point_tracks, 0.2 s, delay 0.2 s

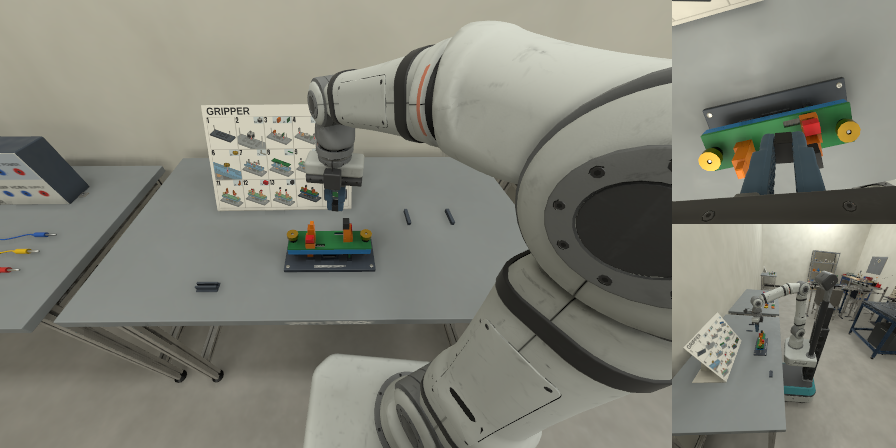R -1 -45 546, 1 68 74, 99 9 -10, 14. Base. Camera 524, 0 -68 -73
0: (333.9, 156.9, 0.458)
1: (327.1, 202.6, 0.547)
2: (341.9, 203.9, 0.544)
base: (0.000, 0.000, 0.000)

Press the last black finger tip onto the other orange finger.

0: (306.5, 159.1, 0.442)
1: (305.6, 206.7, 0.530)
2: (317.5, 206.7, 0.529)
